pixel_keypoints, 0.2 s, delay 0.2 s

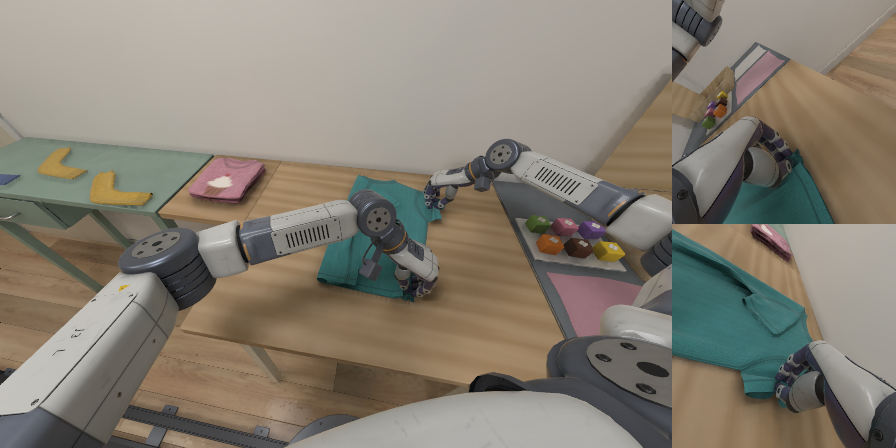R 295 -56 716, -1 69 72, -79 -45 41, 0, tips 16 42 122, 21 57 125, 4 56 124, -13 54 122, -28 56 109. L 164 144 526, 3 70 71, -96 -17 21, 0, tips 16 -43 122, 21 -57 125, 5 -55 124, -13 -53 122, -27 -54 110. Base. Head -18 46. Camera 493, 0 -70 -72

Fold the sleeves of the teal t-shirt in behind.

R610413488600467488593464489t501511496i499493498m500498499r500499500l500499500 L584544494568592495577595495t501490496i500508498m500503499r500500500l500499500 B500500500 E501500
